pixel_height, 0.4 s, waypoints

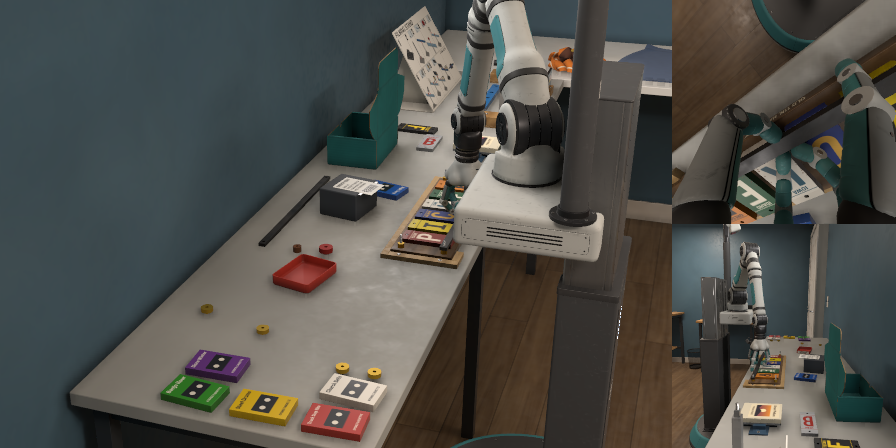R 320 1051 2343, 0 100 0, -94 0 34, 17, tips 0 -17 132, 89 -29 145, 10 12 132, -10 13 132, -89 -29 145. Base. Camera 1078, 0 42 91, 100 1 0

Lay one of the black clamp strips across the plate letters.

R463213027500500500504t500498499i501500500m502503500r498503500l500500499 B500500500
